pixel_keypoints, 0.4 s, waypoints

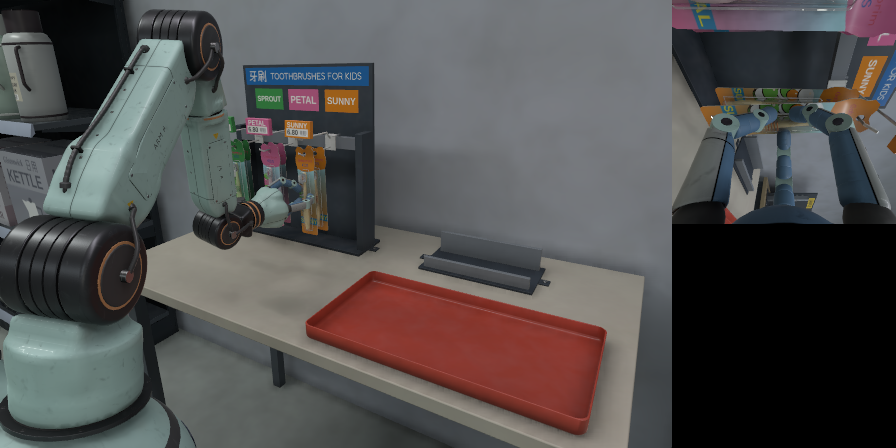R -83 -67 1111, 60 -29 74, 38 -71 -59, 21, tips 0 -18 146, 15 7 145, -19 11 146. Base. Camera 493, -3 -94 -34

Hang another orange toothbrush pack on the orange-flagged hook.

R432476507465462502468450510t500501499i496501499m506496498
